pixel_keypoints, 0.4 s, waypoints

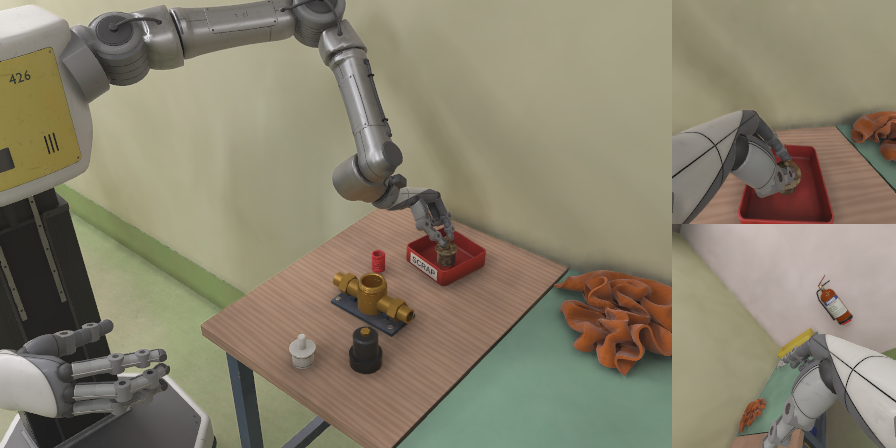R -238 135 781, 72 -24 65, 69 28 -66, 104, tips 9 -10 133, 25 112 135, 7 113 135, -11 113 131. L 222 29 1397, 52 85 11, -61 46 -65, 1, tips 17 -38 133, 19 -62 135, 7 -49 67, -11 -47 60. Base. Camera 1665, -3 -83 -55

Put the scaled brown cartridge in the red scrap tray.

R185736500266644500319708500 L577445500603524499611515502t500502499i498498500m500500500r500500500 B500500500
